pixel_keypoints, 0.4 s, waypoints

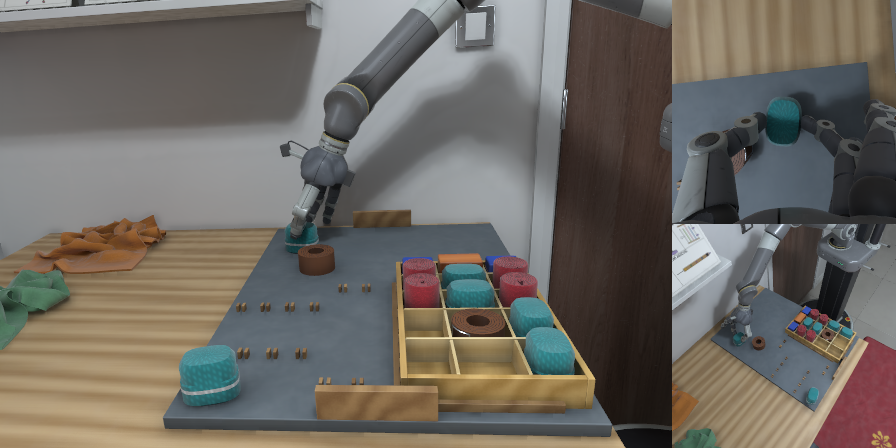R -72 1 1106, -36 87 33, 24 -25 94, 44, tips 0 -35 175, 30 109 169, 0 32 177, -30 106 171. Camera 423, -6 -95 -31

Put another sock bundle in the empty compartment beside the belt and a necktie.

R483390476460472483467465472t500514496i500489506m500480494r500502499
